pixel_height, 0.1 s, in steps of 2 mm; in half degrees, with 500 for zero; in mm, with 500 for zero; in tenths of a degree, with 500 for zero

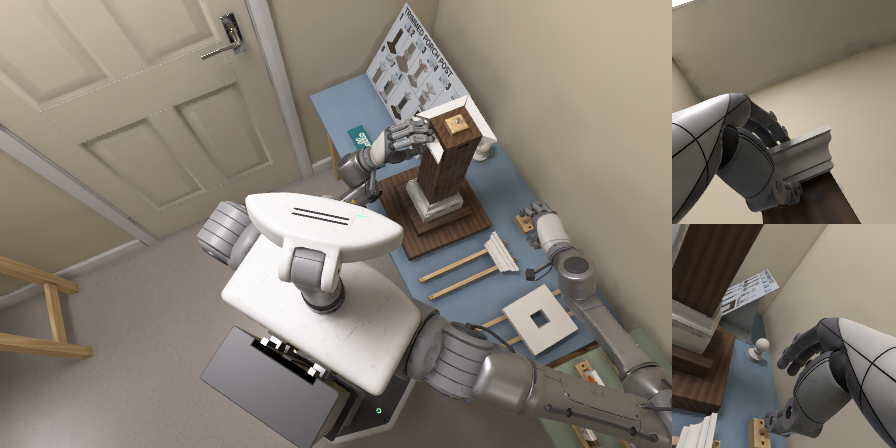R 435 1140 417, -3 93 37, -7 -37 93, 54, tips 13 16 134, 25 86 135, 7 86 136, -12 87 132. L 150 904 551, 98 -16 6, 16 99 6, 41, tips 14 -21 134, 25 -79 135, 6 -78 135, -11 -79 131. Base. Camera 1997, -7 93 36, 100 8 0

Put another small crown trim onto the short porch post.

R527226428500500500499t500500500i500500500m500500500r500500500 L428141546500500500501t500501500i500500499m500500500r500499500 B500500500
